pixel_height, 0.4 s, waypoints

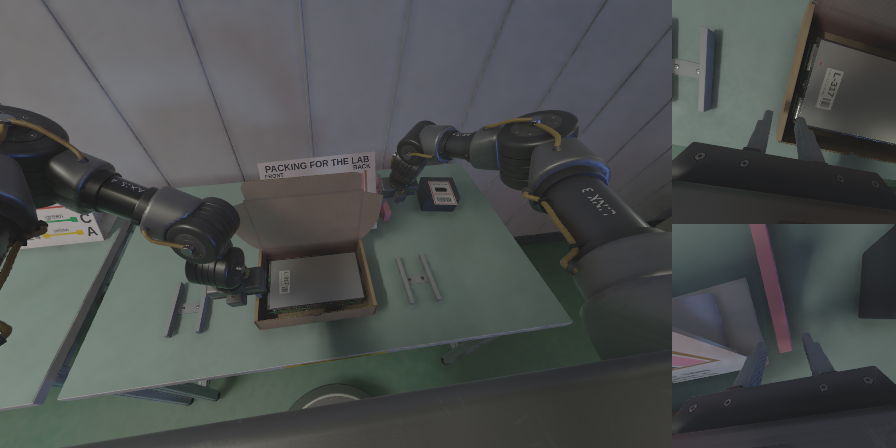R 182 618 596, -4 96 27, 99 0 16, 50. L -210 588 254, -2 98 18, 99 -1 13, 32. Camera 701, 0 78 63, 100 0 0

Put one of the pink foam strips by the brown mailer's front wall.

R387208047500500500500 L249293113
